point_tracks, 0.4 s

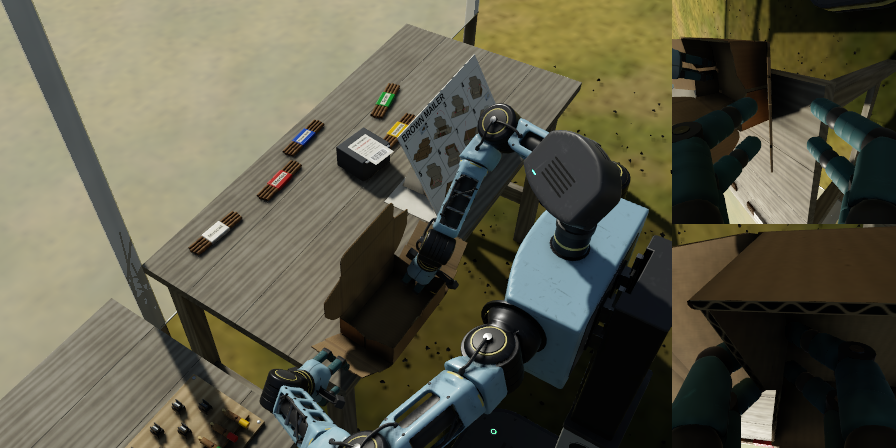R 205 143 1829, -12 41 90, -62 68 -39, 0, tips 18 -7 131, 19 8 130, -19 5 131, -19 -9 131. L -7 328 1560, 45 4 89, -38 91 15, 40, tips 19 28 131, 19 -28 131, -19 -28 131, -19 28 131. Base. Camera 1495, -6 -66 -75
0: (426.2, 262.1, 1.721)
1: (417.4, 276.4, 1.833)
2: (412.9, 282.0, 1.825)
3: (0.018, -0.007, 0.131)
4: (0.019, 0.008, 0.130)
5: (-0.019, 0.005, 0.131)
6: (-0.019, -0.009, 0.131)
10: (305.2, 382.2, 1.453)
11: (326.7, 385.8, 1.564)
12: (337.3, 361.3, 1.555)
13: (0.019, 0.028, 0.131)
14: (0.019, -0.028, 0.131)
15: (-0.019, -0.028, 0.131)
16: (-0.019, 0.028, 0.131)
base: (0.000, 0.000, 0.000)

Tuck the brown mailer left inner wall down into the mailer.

0: (426.4, 263.0, 1.724)
1: (417.9, 277.4, 1.836)
2: (413.5, 283.0, 1.828)
3: (0.019, 0.000, 0.128)
4: (0.019, -0.001, 0.127)
5: (-0.019, -0.002, 0.128)
6: (-0.019, 0.001, 0.127)
10: (305.3, 400.7, 1.488)
11: (329.6, 396.2, 1.600)
12: (338.3, 373.2, 1.583)
